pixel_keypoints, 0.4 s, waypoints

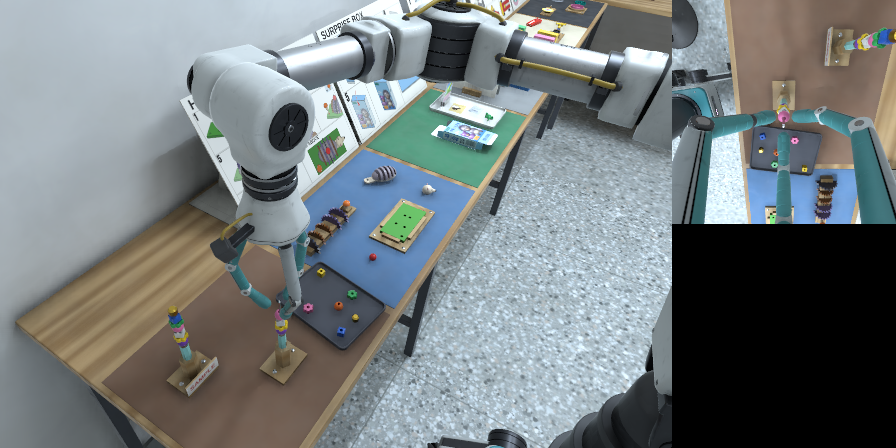R -79 108 645, -3 74 67, -47 -61 65, 23, tips 0 -18 199, 15 9 200, -15 9 200. Camera 671, 4 -74 -67

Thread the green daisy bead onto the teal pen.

R472444495476562496469534495t500500500i500500500m500500500
